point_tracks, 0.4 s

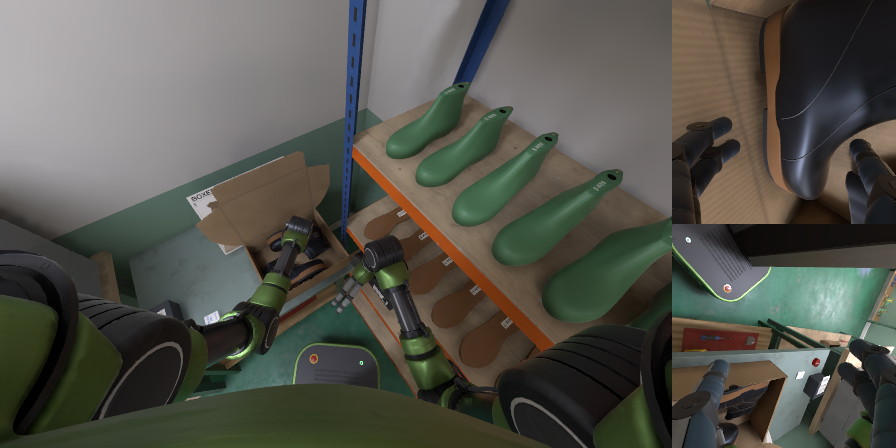R 28 217 752, -51 74 44, -37 27 -89, 110, tips 0 -64 151, 12 69 147, -12 59 147. L -182 48 1039, -32 -16 93, 15 97 21, 108, tips 0 72 145, 12 -56 146, -12 -49 147. Base. Camera 1816, 0 -52 -85
0: (365.9, 267.3, 0.699)
1: (350.6, 282.4, 0.810)
2: (336.5, 304.8, 0.694)
3: (0.000, -0.064, 0.151)
4: (0.012, 0.069, 0.147)
5: (-0.012, 0.059, 0.147)
10: (297.5, 240.3, 0.927)
11: (295.3, 248.2, 1.053)
12: (289.7, 219.7, 1.026)
13: (0.000, 0.072, 0.145)
14: (0.012, -0.056, 0.146)
15: (-0.012, -0.049, 0.147)
base: (0.000, 0.000, 0.000)

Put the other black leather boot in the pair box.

0: (366.0, 267.4, 0.699)
1: (350.7, 282.4, 0.810)
2: (336.5, 305.0, 0.694)
3: (0.000, -0.065, 0.151)
10: (294.6, 239.8, 0.876)
11: (292.9, 249.1, 1.001)
12: (286.7, 218.8, 0.977)
13: (0.000, 0.074, 0.145)
14: (0.012, -0.057, 0.147)
15: (-0.012, -0.049, 0.148)
